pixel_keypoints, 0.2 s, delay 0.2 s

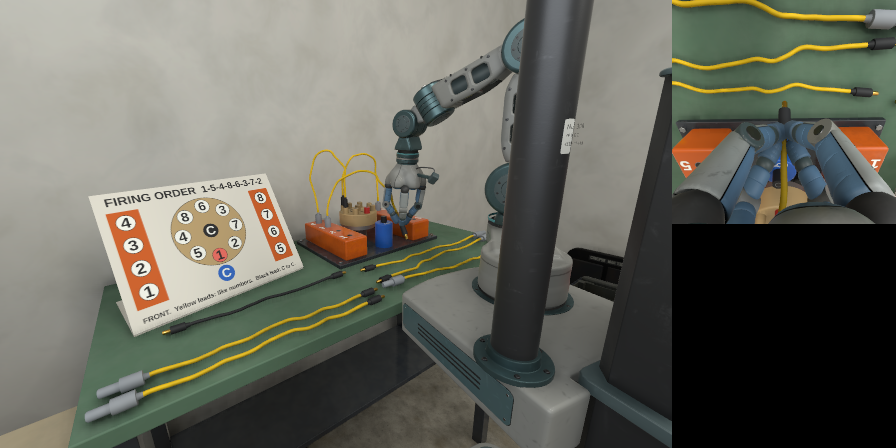R 194 -17 874, 0 93 35, -97 -8 21, 4, tips 0 -8 160, 11 0 160, 0 15 159, -15 0 159. Base. Camera 355, -5 -96 -27

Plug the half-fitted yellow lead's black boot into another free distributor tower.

R555389553550445575545443571t500511494i486500493m500489495r511500495 B500500500
